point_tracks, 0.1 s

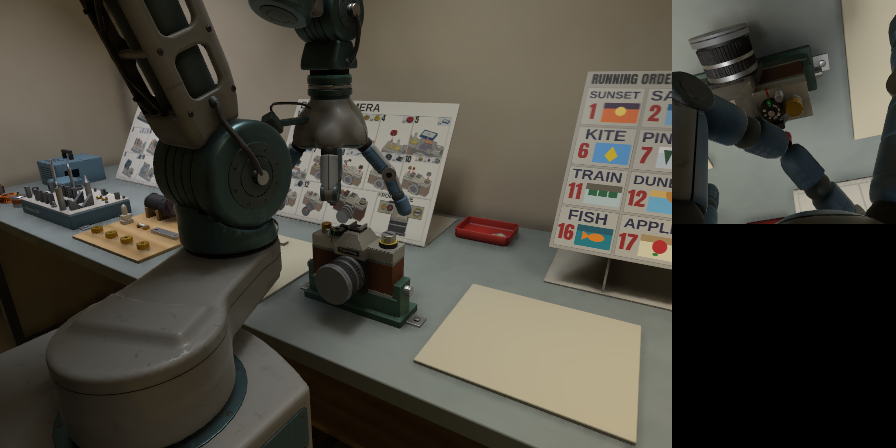R -4 -22 640, 3 93 36, 6 -36 93, 1, tips 0 -10 128, 103 0 153, 0 10 128, -103 0 153. Base. Camera 350, -3 -94 -35
0: (330.1, 125.5, 0.597)
1: (332.1, 210.2, 0.630)
2: (333.1, 205.5, 0.650)
3: (0.000, -0.010, 0.128)
4: (0.103, 0.000, 0.153)
5: (0.000, 0.010, 0.128)
6: (-0.103, 0.000, 0.153)
base: (0.000, 0.000, 0.000)

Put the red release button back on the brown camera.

0: (334.6, 140.2, 0.597)
1: (336.4, 224.3, 0.629)
2: (337.5, 219.5, 0.648)
3: (0.000, -0.007, 0.126)
5: (0.000, 0.006, 0.125)
